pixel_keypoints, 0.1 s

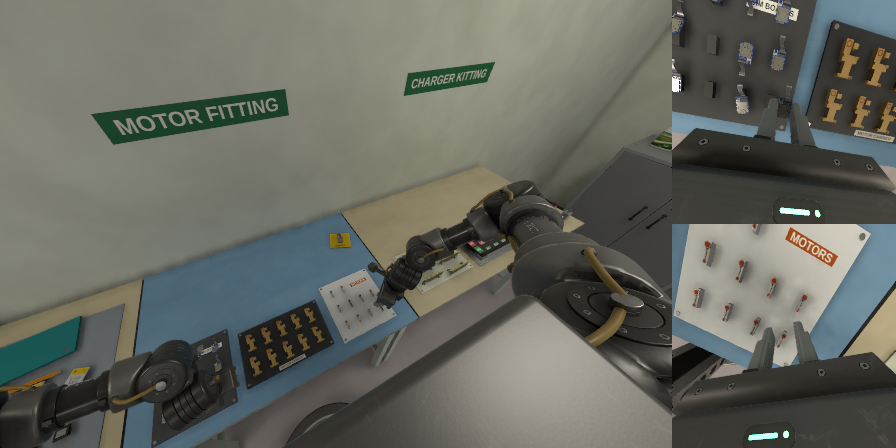R 153 269 802, -22 61 76, 41 -65 64, 28. L -311 440 619, -14 48 87, 90 -31 31, 18. Base. Camera 796, 0 -71 -71

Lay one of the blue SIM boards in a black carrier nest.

R555590500 L394728528410717521400725525
